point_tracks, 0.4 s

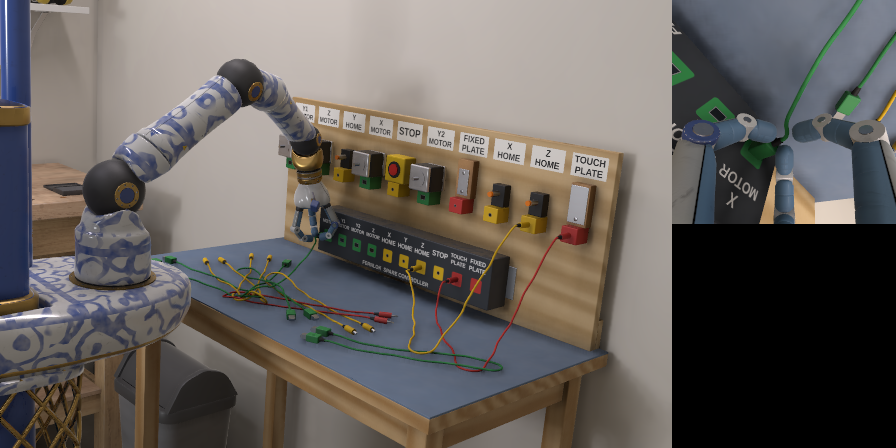R -48 37 2094, 9 94 34, -92 -5 40, 18, tips 0 -17 133, 15 9 133, -14 9 133. Base. Camera 582, 7 -97 -23
0: (310.3, 191.6, 2.054)
1: (322.4, 238.6, 2.087)
2: (308.4, 237.6, 2.102)
3: (0.000, -0.017, 0.133)
4: (0.015, 0.009, 0.133)
5: (-0.014, 0.009, 0.133)
base: (0.000, 0.000, 0.000)

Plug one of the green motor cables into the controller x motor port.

0: (305.2, 183.1, 2.036)
1: (317.4, 230.6, 2.070)
2: (303.3, 229.7, 2.085)
3: (0.000, -0.016, 0.133)
5: (-0.016, 0.007, 0.133)
